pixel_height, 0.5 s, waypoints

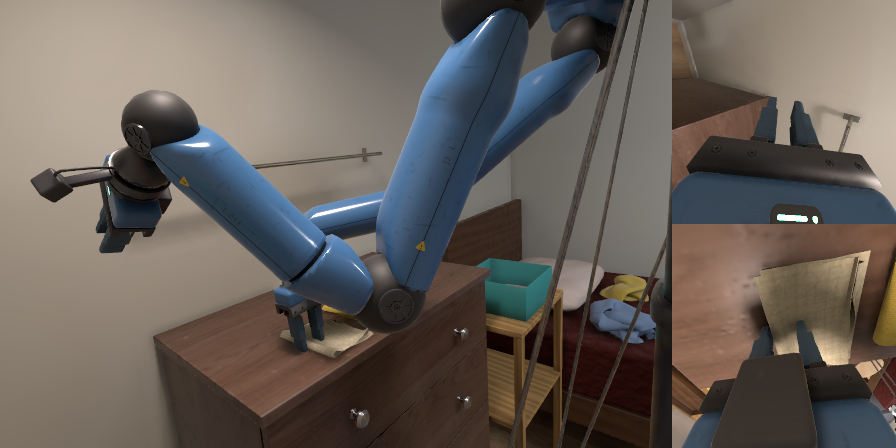R -89 354 702, 5 100 5, 68 -7 73, 36. L -330 80 525, -66 58 49, -31 -79 52, 22. Base. Camera 558, -2 18 98, 100 10 0

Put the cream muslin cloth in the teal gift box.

R312338200502500498488 L110235478 B500500500
